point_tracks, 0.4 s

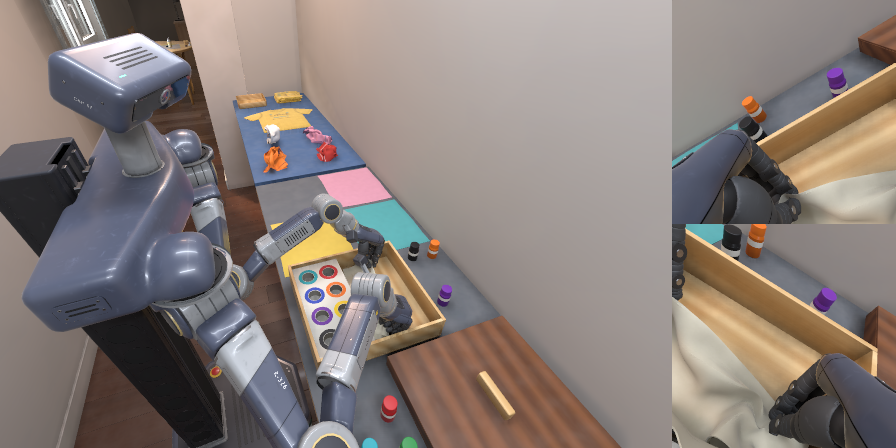R 128 256 833, -21 69 69, 92 -9 37, 0, tips 15 42 126, 21 52 126, 4 52 126, -13 48 121, -28 52 109. L 108 117 931, 9 86 50, -94 24 -23, 0, tips 16 -36 123, 19 -50 125, 5 -44 124, -12 -44 121, -27 -49 109. Base. Camera 750, -1 -78 -63
0: (398.9, 295.0, 0.750)
1: (379.8, 319.8, 0.829)
2: (386.3, 318.2, 0.836)
3: (0.015, 0.042, 0.126)
4: (0.021, 0.052, 0.126)
5: (0.004, 0.052, 0.126)
6: (-0.013, 0.048, 0.121)
7: (-0.028, 0.052, 0.109)
10: (369.6, 227.9, 0.872)
11: (368.2, 263.1, 0.929)
12: (374.3, 261.3, 0.934)
13: (0.016, -0.036, 0.123)
14: (0.019, -0.050, 0.125)
15: (0.005, -0.044, 0.124)
16: (-0.012, -0.044, 0.121)
17: (-0.027, -0.049, 0.109)
base: (0.000, 0.000, 0.000)

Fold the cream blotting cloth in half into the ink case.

0: (399.0, 292.9, 0.744)
1: (381.2, 317.6, 0.826)
2: (387.8, 315.9, 0.832)
3: (0.020, 0.082, 0.105)
4: (0.019, 0.030, 0.116)
5: (0.005, 0.041, 0.120)
6: (-0.013, 0.047, 0.121)
7: (-0.028, 0.049, 0.109)
13: (0.016, -0.050, 0.118)
14: (0.019, -0.037, 0.120)
15: (0.004, -0.041, 0.122)
16: (-0.012, -0.045, 0.121)
